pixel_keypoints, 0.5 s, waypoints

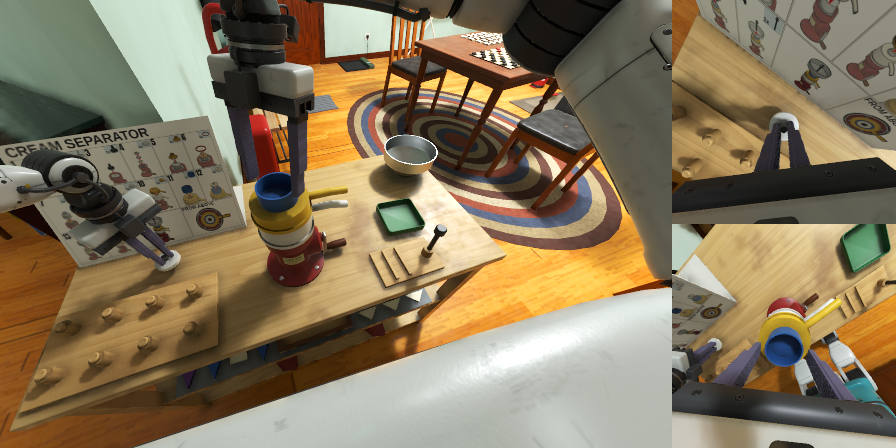R -105 -76 383, -8 73 68, 90 35 -28, 85. L -426 80 551, 0 62 78, 44 -70 56, 13. Base. Head -15 52. Camera 520, 0 -62 -78

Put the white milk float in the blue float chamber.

R469276561447380556490410534 L283444308330502341320514347 B500500500
